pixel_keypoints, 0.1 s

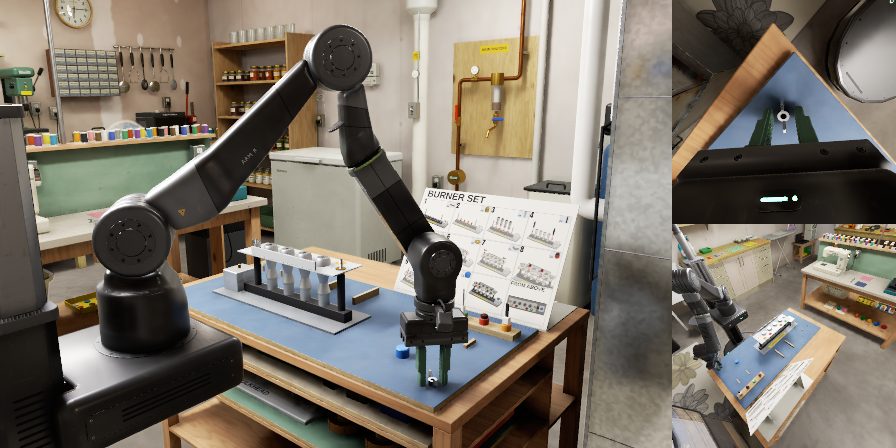R 173 275 1010, 2 97 23, -99 4 -11, 29. Base. Camera 524, -2 -97 -22

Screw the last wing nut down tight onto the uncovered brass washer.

R596634499603726499587728501
